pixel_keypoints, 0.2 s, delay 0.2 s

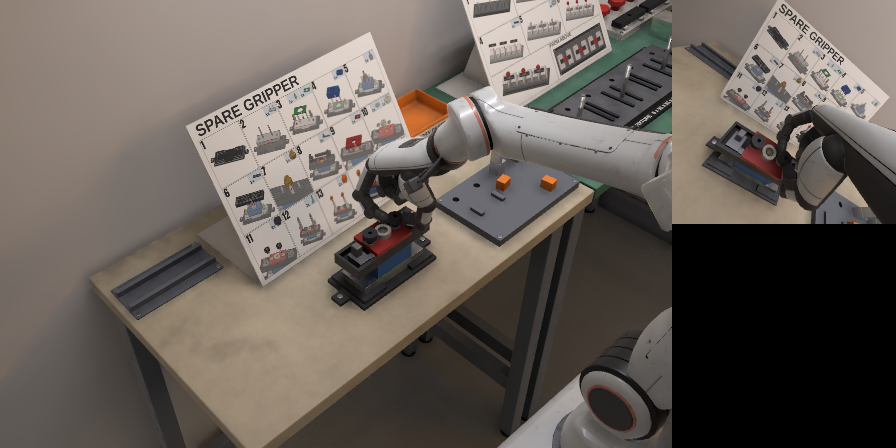R 101 -2 1268, 3 74 67, -66 -49 57, 1, tips 11 50 155, 37 80 156, 9 64 98, -14 60 88, -31 58 79. Base. Camera 942, -4 -74 -67

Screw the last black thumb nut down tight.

R560413500562500501555494499t514503497i490498497m500500500r500500500l501500499 B500500500
